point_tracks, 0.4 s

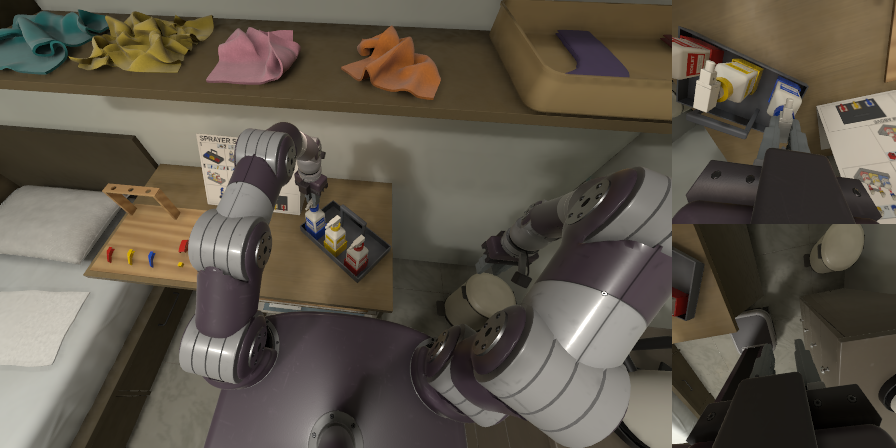R 401 117 674, 0 55 83, 99 9 -6, 31. L -79 -82 884, -1 55 83, -85 -44 29, 16. Base. Camera 909, 0 -55 -84
0: (513.8, 245.5, 0.573)
1: (477.3, 266.3, 0.675)
2: (497.1, 268.2, 0.672)
10: (309.6, 174.5, 0.784)
11: (308.0, 197.1, 0.889)
12: (316.5, 201.4, 0.879)
base: (0.000, 0.000, 0.000)

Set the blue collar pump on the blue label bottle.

0: (513.9, 245.5, 0.573)
1: (477.3, 266.3, 0.675)
2: (497.1, 268.3, 0.672)
10: (309.5, 175.5, 0.787)
11: (309.8, 198.7, 0.890)
12: (314.5, 201.1, 0.884)
